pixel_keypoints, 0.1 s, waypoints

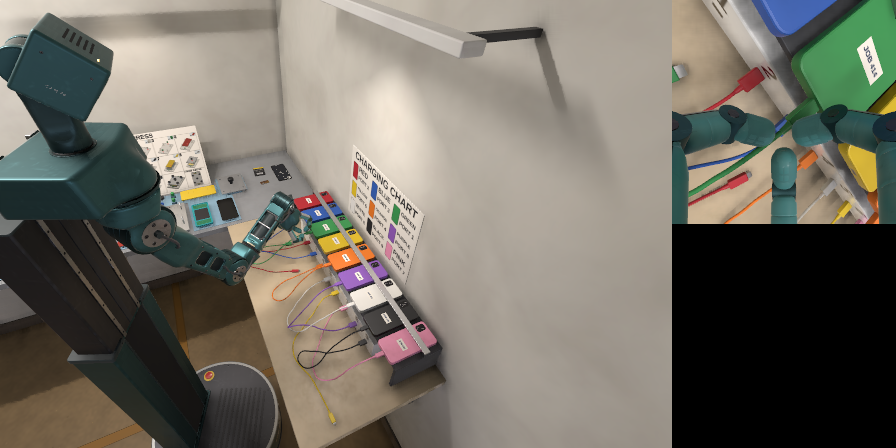R -128 36 1303, 45 52 73, 75 22 -63, 15, tips 0 -16 136, 13 8 137, -14 8 136. Base. Camera 1016, 3 -74 -67

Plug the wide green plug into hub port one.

R437478503452503503459508496t500500499i500500500m500500500 B500500500
